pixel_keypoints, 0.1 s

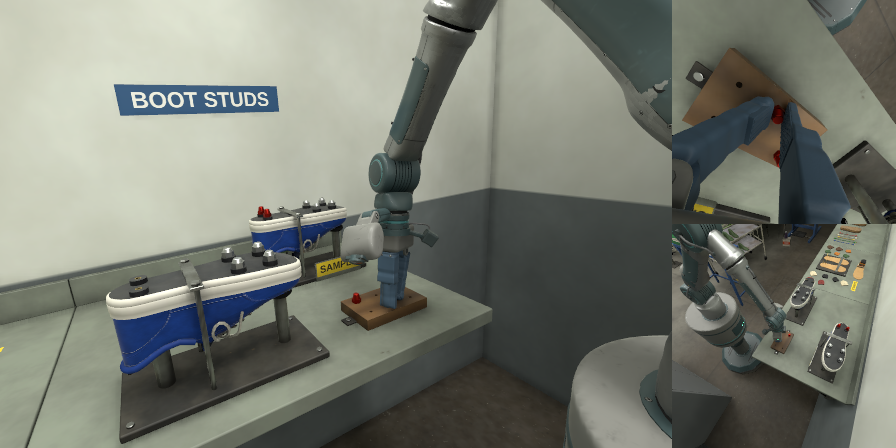R 106 151 675, -1 99 13, -56 10 -82, 14. Camera 353, -7 -97 -25

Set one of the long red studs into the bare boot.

R554525501556610497549617505
